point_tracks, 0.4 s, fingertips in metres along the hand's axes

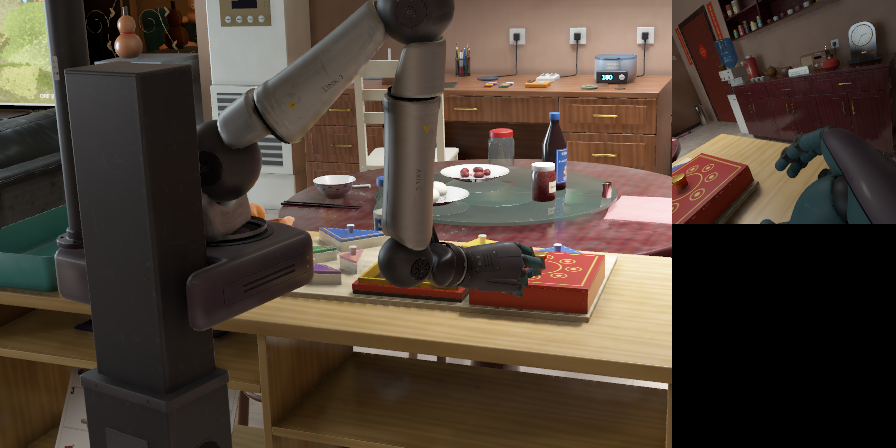R 264 75 1624, 30 31 90, 94 -23 -24, 50, tips 15 14 124, 24 78 125, 6 80 125, -10 40 66, -21 39 59. Base. Camera 639, -5 -97 -26
0: (492.6, 249.0, 1.516)
1: (483.5, 276.3, 1.633)
2: (527.9, 266.2, 1.616)
3 thumb: (0.015, 0.014, 0.124)
4 index: (0.024, 0.078, 0.125)
5 middle: (0.006, 0.080, 0.125)
6 ring: (-0.010, 0.040, 0.066)
7 little: (-0.021, 0.039, 0.059)
base: (0.000, 0.000, 0.000)

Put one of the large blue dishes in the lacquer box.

0: (517.8, 211.6, 1.638)
1: (506.7, 253.6, 1.742)
2: (545.1, 242.3, 1.734)
3 thumb: (0.015, 0.016, 0.124)
4 index: (0.024, 0.077, 0.125)
5 middle: (0.006, 0.078, 0.125)
6 ring: (-0.010, 0.041, 0.066)
